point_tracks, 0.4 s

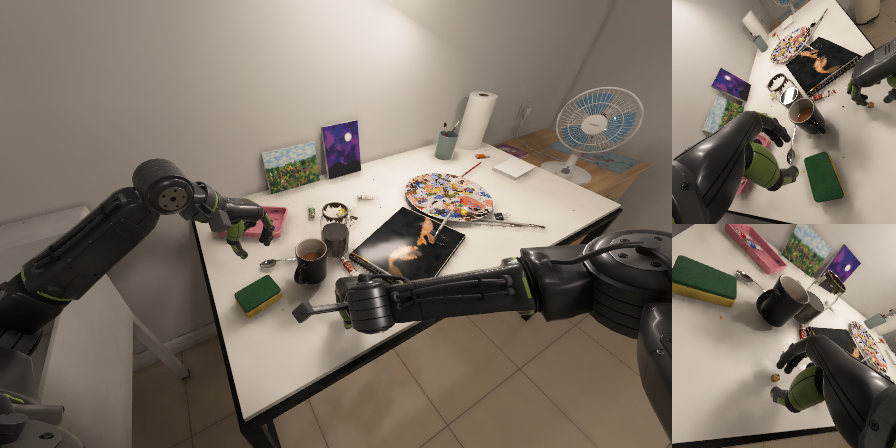R 22 199 610, -1 75 66, -13 -65 74, 28, tips 15 25 124, 24 68 125, 6 68 125, -10 40 66, -22 39 59. L -173 47 588, 0 76 65, -63 51 -59, 38, tips 15 -20 124, 24 -73 125, 6 -74 126, -10 -40 66, -21 -39 59. Camera 589, 0 -76 -65
0: (346.9, 279.8, 0.531)
1: (346.8, 323.6, 0.592)
2: (343.3, 304.0, 0.628)
3: (0.015, 0.025, 0.124)
4: (0.024, 0.068, 0.125)
5: (0.006, 0.068, 0.125)
6: (-0.010, 0.040, 0.066)
7: (-0.022, 0.039, 0.059)
10: (240.3, 198.7, 0.510)
11: (241.8, 252.7, 0.571)
12: (263.8, 237.6, 0.605)
13: (0.015, -0.020, 0.124)
14: (0.024, -0.073, 0.125)
15: (0.006, -0.074, 0.126)
16: (-0.010, -0.040, 0.066)
17: (-0.021, -0.039, 0.059)

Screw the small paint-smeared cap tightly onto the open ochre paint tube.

0: (346.8, 279.7, 0.537)
1: (346.8, 323.1, 0.598)
2: (343.4, 303.6, 0.634)
3: (0.015, 0.026, 0.125)
7: (-0.021, 0.039, 0.060)
10: (240.4, 198.4, 0.510)
11: (241.9, 252.5, 0.571)
12: (264.0, 237.4, 0.605)
